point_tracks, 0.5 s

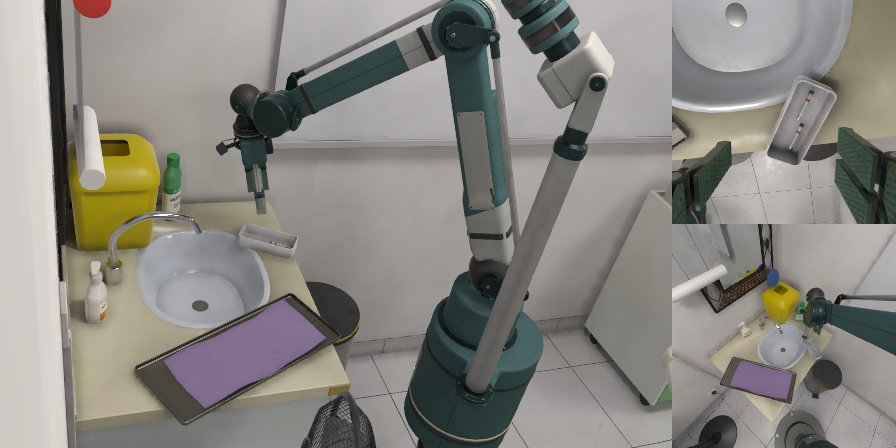R -217 -78 2082, 5 80 59, -16 -58 80, 108. Camera 1338, 17 -81 -56
0: (253.6, 159.4, 2.011)
1: (260.5, 208.1, 2.031)
2: (256.8, 183.6, 2.133)

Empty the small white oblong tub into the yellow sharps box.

0: (255.1, 170.2, 2.080)
1: (255.6, 217.9, 2.092)
2: (265.9, 195.0, 2.198)
